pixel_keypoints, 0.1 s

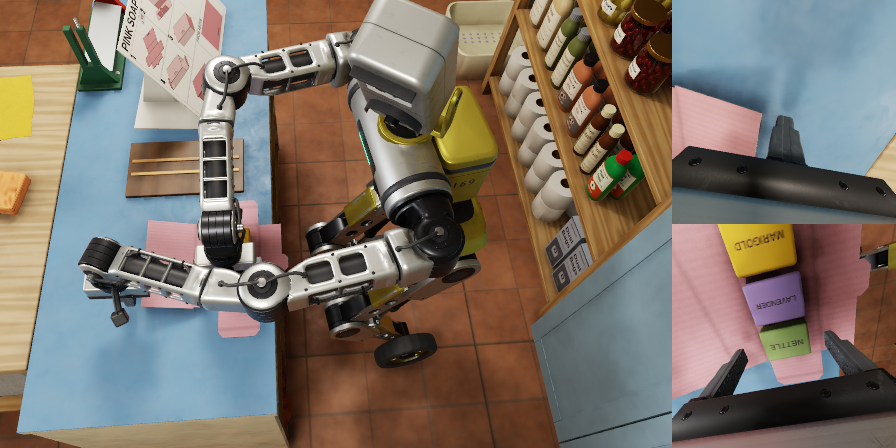R -215 120 1146, -4 53 85, 100 -5 8, 102. L -421 155 1130, -10 46 88, -99 2 -13, 0. Base. Camera 1121, 3 -46 -89

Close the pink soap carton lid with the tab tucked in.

R388532507363587497424582500 L280579500 B500500500
